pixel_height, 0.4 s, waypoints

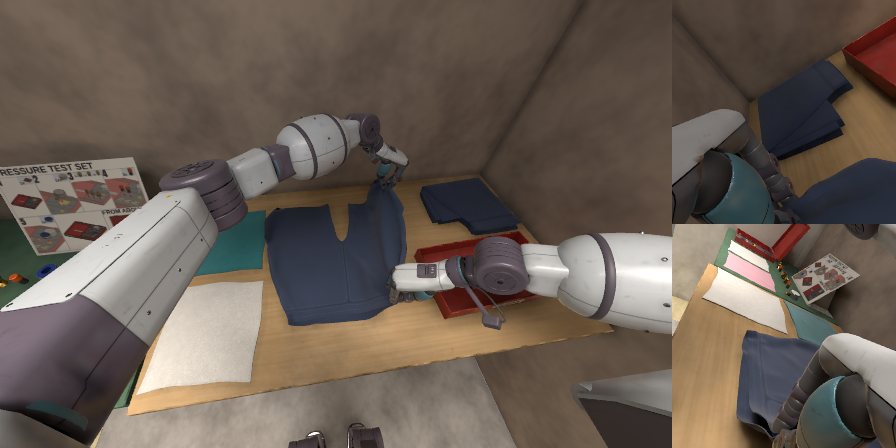R 159 584 236, -14 99 3, -95 -14 28, 0, tips 17 47 153, 25 63 155, 9 55 78. L 193 548 645, 2 100 1, -95 2 -30, 0, tips 23 -40 153, 30 -61 154, 7 -58 154. Base. Camera 696, 0 77 64, 100 0 0

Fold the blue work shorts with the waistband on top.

R385295131500486498500t508531487i506470485m500500500 L375177181499503501500t502468488i498520491m499508496 B500500500
